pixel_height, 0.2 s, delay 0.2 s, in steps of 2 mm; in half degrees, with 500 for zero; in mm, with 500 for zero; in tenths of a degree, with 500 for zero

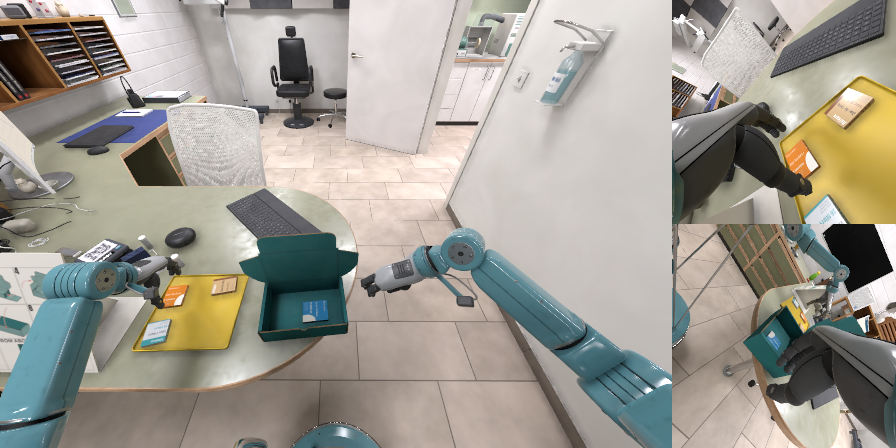R 112 503 282, -10 97 24, -99 -7 -12, 30, tips 15 24 124, 21 69 126, 4 69 125. L -450 539 312, -7 100 -1, 12 0 -99, 83, tips 15 2 125, 21 -95 125, 4 -96 125. Base. Camera 1375, 0 70 72, 100 0 0

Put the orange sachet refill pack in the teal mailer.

R380289436500500500501t500500500i500500500m500500500 L163284412500493501501t500500500i500500500m500500500 B500500500
